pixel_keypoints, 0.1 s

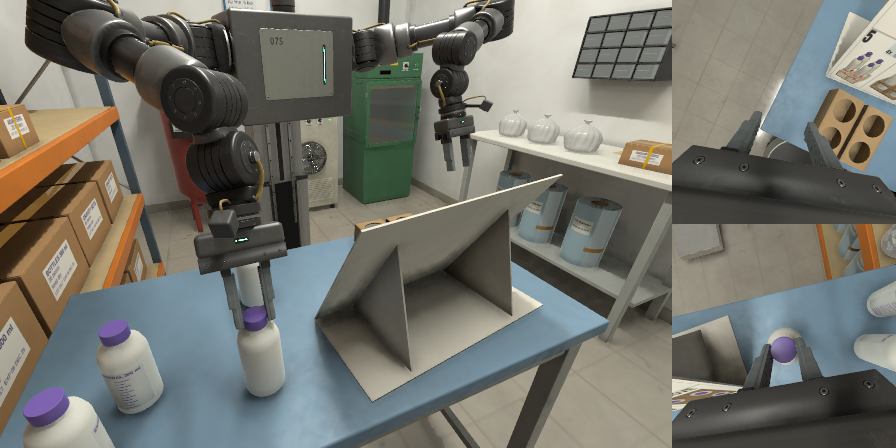R -112 124 443, 16 98 9, -92 18 -35, 31. L 331 -161 866, 20 96 20, -80 27 -53, 60. Base. Camera 1294, -1 -89 -45

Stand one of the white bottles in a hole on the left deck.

R401497493425622482410629506 L616342500 B500500500
